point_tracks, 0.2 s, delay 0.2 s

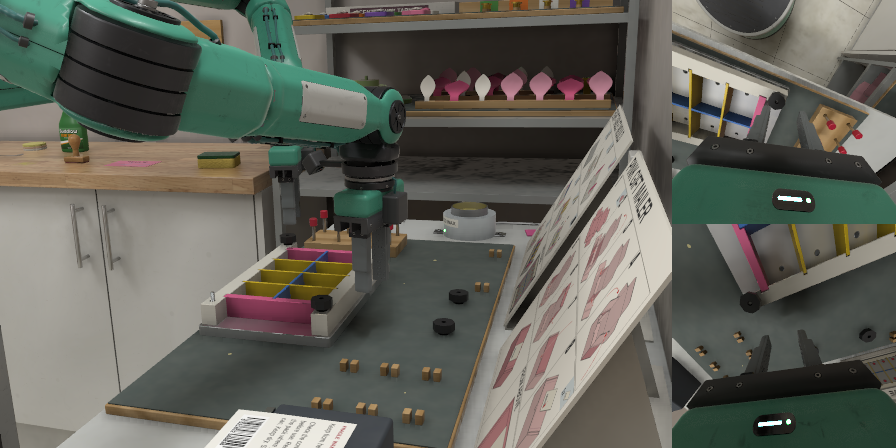R 47 68 968, 3 97 26, 48 -24 84, 40. L -75 -18 1277, 4 97 26, 10 -26 96, 40. Base. Camera 1231, -4 -97 -25
0: (369.0, 185.2, 0.937)
1: (360.8, 282.9, 0.943)
2: (381.1, 269.0, 0.993)
10: (286.9, 143.0, 1.246)
11: (293.8, 208.4, 1.306)
12: (288.1, 217.0, 1.248)
base: (0.000, 0.000, 0.000)

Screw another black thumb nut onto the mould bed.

0: (428.7, 187.6, 0.943)
1: (433.9, 285.3, 0.944)
2: (426.0, 270.4, 1.002)
10: (292.4, 133.2, 1.255)
11: (289.9, 199.2, 1.313)
12: (303.3, 206.0, 1.260)
